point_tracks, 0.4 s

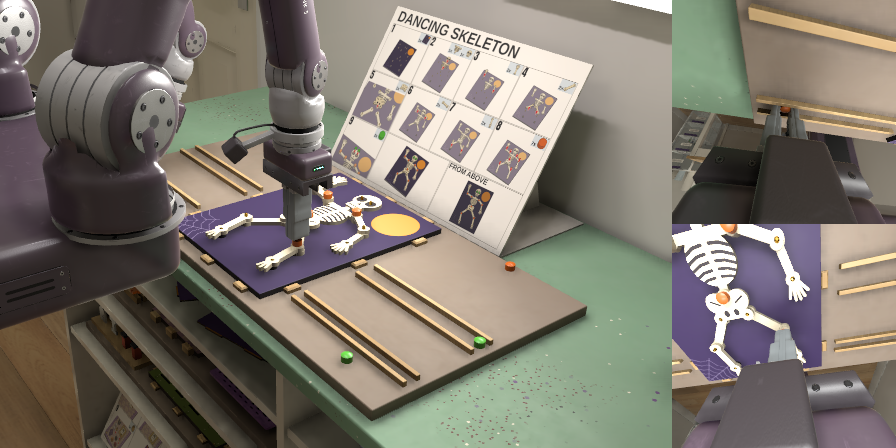R -53 6 1179, -2 89 46, 60 38 -70, 0. L -334 -104 1445, -36 91 18, 60 37 -71, 13. Base. Camera 610, 2 -89 -46
0: (296.0, 146.3, 1.124)
1: (292.3, 224.6, 1.186)
2: (300.6, 230.2, 1.172)
10: (160.2, 94.4, 1.424)
11: (141.1, 164.6, 1.434)
12: (132.7, 158.3, 1.457)
base: (0.000, 0.000, 0.000)

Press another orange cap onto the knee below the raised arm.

0: (295.7, 153.3, 1.129)
1: (292.0, 231.0, 1.191)
2: (300.3, 236.5, 1.177)
10: (160.4, 94.4, 1.424)
11: (139.9, 163.4, 1.439)
12: (134.7, 159.5, 1.453)
